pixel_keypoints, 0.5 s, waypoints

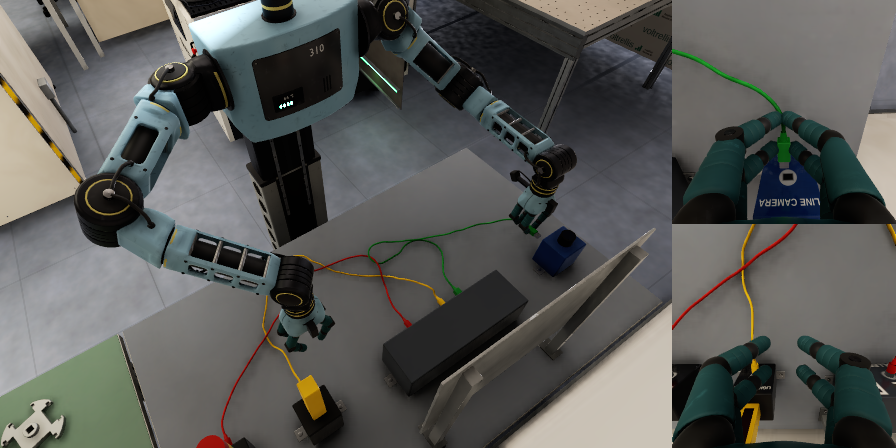R -60 232 884, 6 61 79, 84 -46 29, 27, tips 18 -22 131, 19 22 131, -19 22 131, -19 -22 131. L 504 -2 1115, 7 61 79, 86 -43 26, 0, tips 19 4 132, 19 -9 132, -19 -12 131, -19 12 131. Base. Camera 966, -6 -61 -79

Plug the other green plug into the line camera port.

R464624500460672499481652501t500499500i500500500m500500500r500500500 L705454498t500477486i500534478m500531481r500469481 B500500500
